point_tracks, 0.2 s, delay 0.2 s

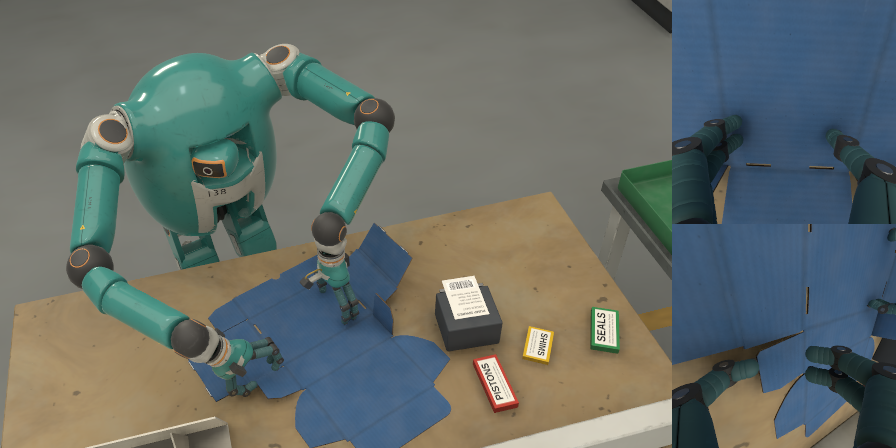R -148 320 1562, 55 44 71, 67 -74 -5, 45, tips 0 -33 130, 12 29 131, -12 28 131. L -1 181 1708, 6 73 68, -56 -55 63, 92, tips 0 56 146, 12 -53 147, -12 -54 147. Base. Camera 2180, -5 -72 -69
0: (228.4, 356.3, 1.476)
1: (255.0, 384.9, 1.564)
2: (275.2, 362.6, 1.560)
3: (0.000, -0.033, 0.130)
4: (0.012, 0.029, 0.131)
5: (-0.012, 0.028, 0.131)
10: (331.3, 265.6, 1.626)
11: (321.5, 286.6, 1.744)
12: (348.3, 316.2, 1.673)
13: (0.000, 0.056, 0.146)
14: (0.012, -0.053, 0.147)
15: (-0.012, -0.054, 0.147)
base: (0.000, 0.000, 0.000)

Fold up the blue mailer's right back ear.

0: (230.3, 348.9, 1.463)
1: (263.8, 371.3, 1.552)
2: (280.0, 349.9, 1.543)
3: (0.000, -0.026, 0.129)
5: (-0.012, 0.029, 0.131)
10: (332.8, 270.7, 1.635)
11: (321.8, 289.8, 1.755)
12: (349.8, 321.4, 1.682)
13: (0.000, 0.054, 0.147)
14: (0.012, -0.061, 0.147)
15: (-0.012, -0.060, 0.147)
